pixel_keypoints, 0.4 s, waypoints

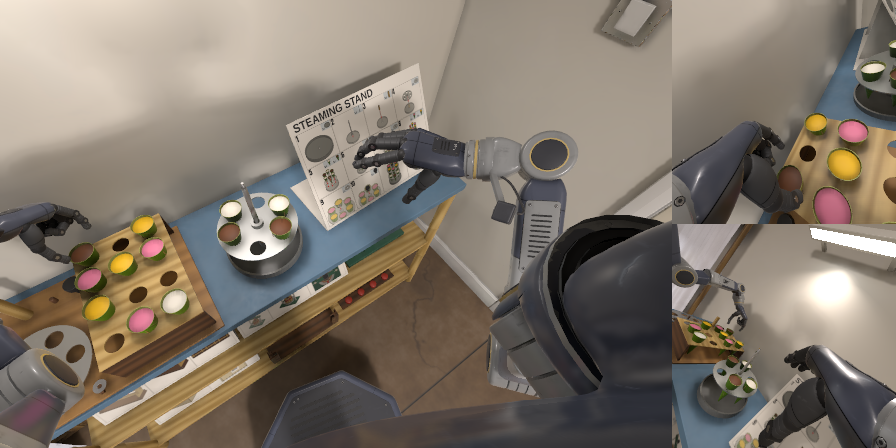R 86 -77 551, -55 30 78, -78 -52 -35, 96, tips 15 -12 123, 21 106 124, 4 106 125, -13 107 122, -28 104 102. L -545 35 646, 20 54 82, -8 84 -54, 44, tips 15 -6 124, 15 -87 125, 6 -43 74, -10 -40 66, -22 -39 60. Base. Camera 734, 0 -54 -84

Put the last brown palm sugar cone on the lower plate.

R601385500 L178488536228557529245514533t500501500i500500500m500500500r500500500l501500500
